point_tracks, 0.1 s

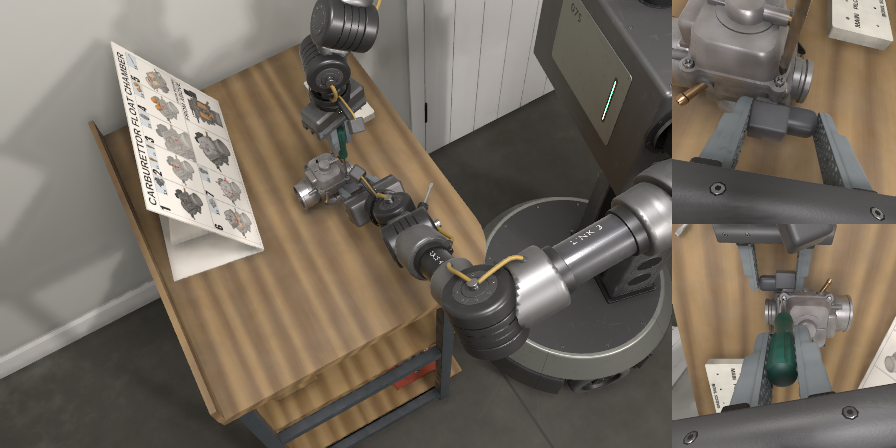R 7 -154 1255, 12 49 86, -72 64 -26, 18. L 42 -74 1373, -32 -32 89, 87 -48 15, 50. Base. Camera 1989, -12 -49 -86
0: (330.7, 97.1, 1.151)
1: (346.2, 133.1, 1.260)
2: (331.5, 145.6, 1.250)
10: (378.8, 203.5, 1.266)
11: (371.0, 178.1, 1.379)
12: (341.0, 194.4, 1.368)
base: (0.000, 0.000, 0.000)

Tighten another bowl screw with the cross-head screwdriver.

0: (330.7, 97.6, 1.152)
1: (344.4, 135.2, 1.259)
2: (333.4, 144.5, 1.252)
10: (378.8, 203.5, 1.267)
11: (369.0, 179.2, 1.378)
12: (342.9, 193.2, 1.369)
